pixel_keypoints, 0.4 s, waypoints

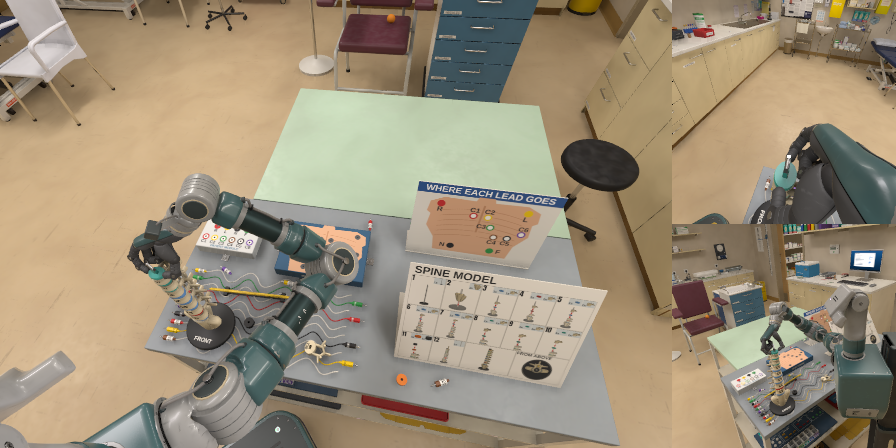R -381 112 720, -10 90 43, -96 -19 18, 21, tips 18 22 107, 17 71 108, 6 44 64, -10 42 57, -22 41 52. Base. Camera 969, -5 -58 -82

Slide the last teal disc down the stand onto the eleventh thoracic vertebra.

R316477494334558493314550495t498495500i499506499m500499506r500500504l501498503 B500500500
